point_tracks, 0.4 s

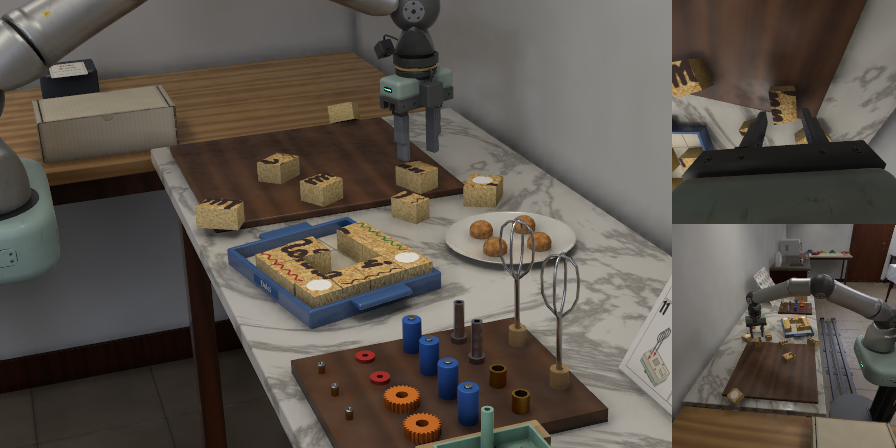R 129 -119 1733, 5 92 38, 80 -27 54, 49. Base. Camera 1441, -5 -92 -38
0: (415.3, 72.8, 1.687)
1: (400.4, 152.3, 1.715)
2: (433.6, 142.2, 1.751)
base: (0.000, 0.000, 0.000)

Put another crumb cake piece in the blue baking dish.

0: (416.4, 86.6, 1.695)
1: (400.6, 165.4, 1.723)
2: (433.7, 155.3, 1.760)
